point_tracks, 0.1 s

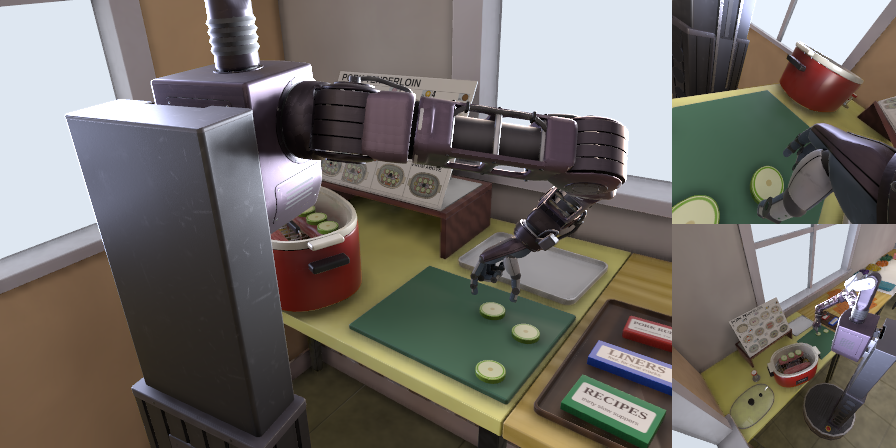R 300 131 1002, -2 97 25, -89 -13 44, 39, tips 12 4 105, 12 75 105, 5 37 62, -8 34 56, -18 33 50. Base. Camera 628, -8 -90 -43
0: (498.9, 230.8, 0.972)
1: (508.9, 294.7, 0.989)
2: (477.1, 288.9, 1.015)
3: (0.012, 0.004, 0.105)
4: (0.012, 0.075, 0.105)
5: (0.005, 0.037, 0.062)
6: (-0.008, 0.034, 0.056)
7: (-0.018, 0.033, 0.050)
base: (0.000, 0.000, 0.000)

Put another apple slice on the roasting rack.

0: (498.4, 241.4, 0.981)
1: (507.6, 304.4, 0.998)
2: (477.6, 298.7, 1.023)
3: (0.012, 0.007, 0.105)
4: (0.012, 0.072, 0.105)
7: (-0.018, 0.033, 0.049)
